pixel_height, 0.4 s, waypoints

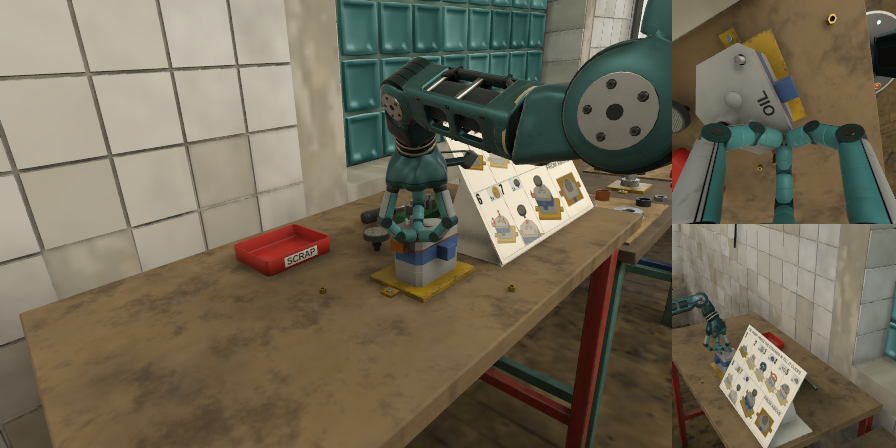R 111 257 607, 0 100 -1, -23 -1 -97, 6, tips 0 -11 135, 10 6 135, -9 5 135. Base. Camera 346, -3 34 94, 100 8 0

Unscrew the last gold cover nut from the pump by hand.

R417240089501452500499t500500500i500500500m500500500 B500500500
